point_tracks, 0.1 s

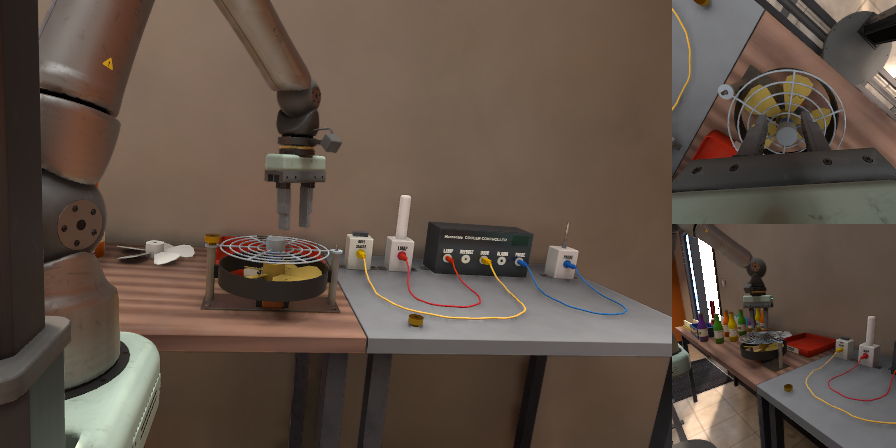R -76 -4 847, -5 99 15, -63 8 -77, 42. Base. Camera 1130, 9 -98 -18
0: (295.8, 154.5, 0.830)
1: (305.1, 219.5, 0.871)
2: (281.3, 222.2, 0.823)
base: (0.000, 0.000, 0.000)

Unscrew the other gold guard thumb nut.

0: (266.4, 151.8, 0.831)
1: (278.3, 217.8, 0.865)
2: (246.6, 218.0, 0.833)
